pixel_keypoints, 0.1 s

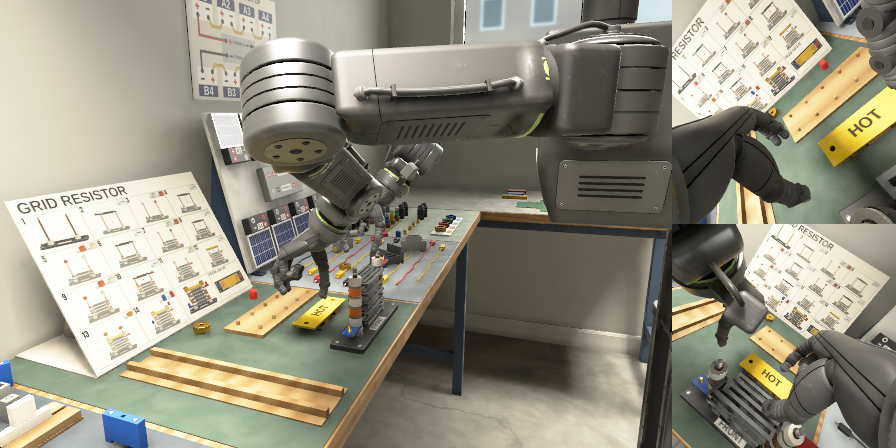R 44 42 871, -4 100 -4, -97 -3 23, 24, tips 13 14 104, 13 65 105, 6 37 60, -9 34 52, -18 33 47. L -54 110 808, 2 98 21, 92 6 -39, 58, tips 12 -4 105, 20 -75 105, 6 -75 105, -8 -34 56, -18 -33 50. Base. Camera 378, -2 -98 -22

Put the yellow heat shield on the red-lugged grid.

R528421556540514568515512568t500500500i499501500m500500502r500500502l501500501 L476504582498604580457596579t500500500i499500500m500500500r500500500l500500500 B500500500
